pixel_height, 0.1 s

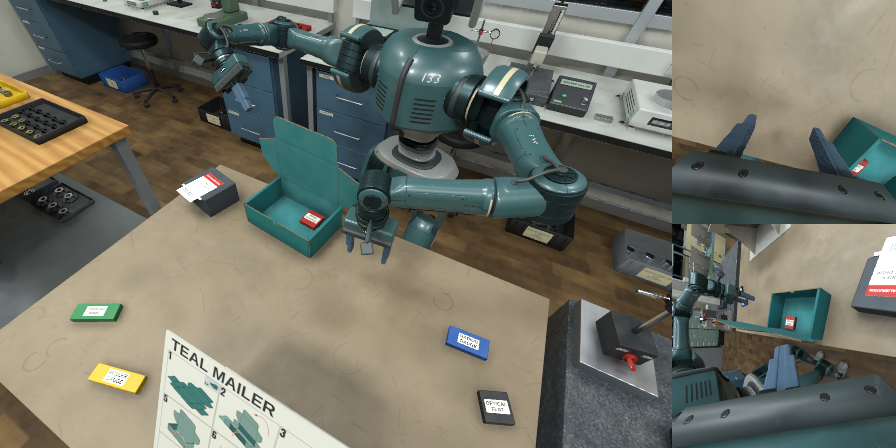R -235 440 845, 47 63 -62, -76 64 8, 0. L 93 607 468, 4 100 5, -92 1 40, 75. Base. Camera 719, 2 74 68, 100 -3 0

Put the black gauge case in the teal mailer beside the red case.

R246105279 L384269109499494499500
